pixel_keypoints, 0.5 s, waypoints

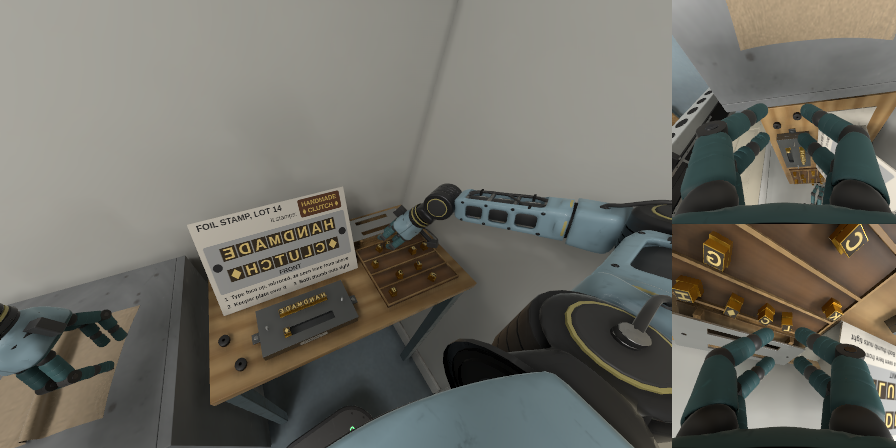R 162 42 694, -37 42 83, -63 54 -56, 21, tips 19 -18 131, 19 19 131, -19 19 131, -19 -19 131. L -407 225 390, 28 63 72, -22 -69 69, 33, tips 19 25 131, 19 -24 131, -19 -24 131, -19 24 131. Base. Head -28 45. Camera 1454, 0 -71 -71

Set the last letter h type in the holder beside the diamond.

R594478585575496577569501593t500500500i500499500m500499499r500501499 L176662501274669496260714505t500499500i500500500m500500500r500500500 B500500500
